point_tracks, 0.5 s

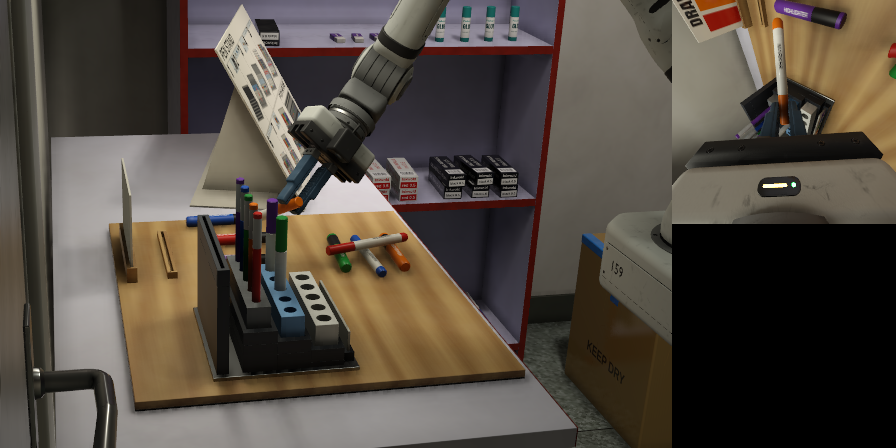R -58 -31 1462, -55 79 -26, 67 61 43, 13. Base. Camera 630, 4 -93 -36
0: (340.7, 130.2, 1.494)
1: (283.1, 192.1, 1.455)
2: (299.8, 207.1, 1.469)
base: (0.000, 0.000, 0.000)

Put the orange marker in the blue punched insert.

0: (372.0, 134.6, 1.432)
1: (305.9, 191.6, 1.394)
2: (317.0, 202.7, 1.395)
